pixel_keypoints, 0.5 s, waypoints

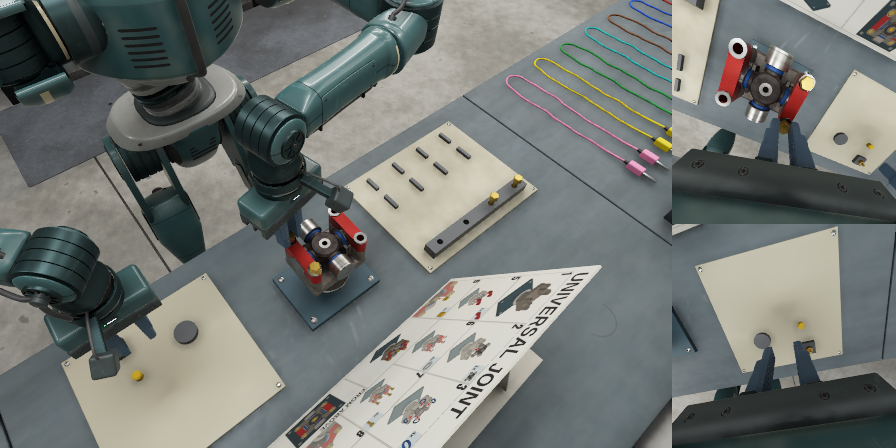R -276 156 613, -1 56 83, -78 52 -35, 27. L -69 14 660, 1 56 83, -63 65 -43, 14. Base. Camera 716, 1 -55 -83

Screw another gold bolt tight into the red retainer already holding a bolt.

R262614500 L443436501442508516462516486 B500500500
